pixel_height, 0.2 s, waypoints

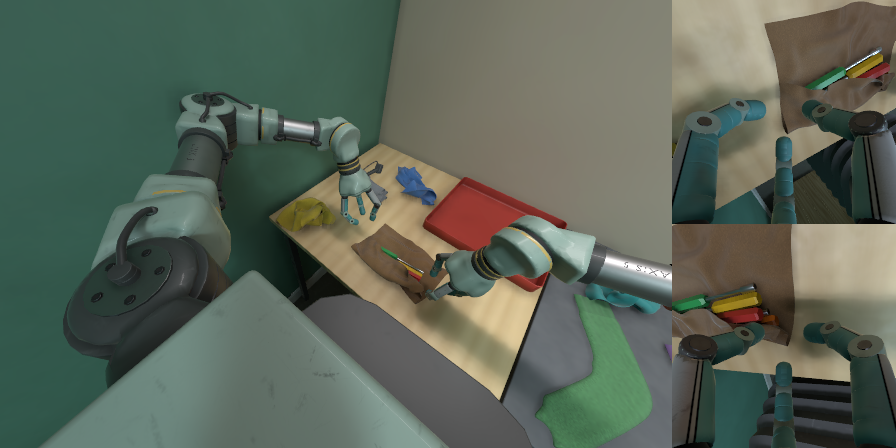R 250 517 231, -19 97 17, 12 19 -97, 43, tips 0 -30 147, 26 15 147, -26 15 147. L 81 506 448, 30 92 -27, 82 -39 -42, 40, tips 0 28 147, 24 -14 146, -24 -14 146. Base. Camera 592, 0 77 64, 100 0 0

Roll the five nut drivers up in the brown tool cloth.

R429284072497486492499i500500500m500501500 L362215085500500500499t500500500i500500501m499500501 B500500500
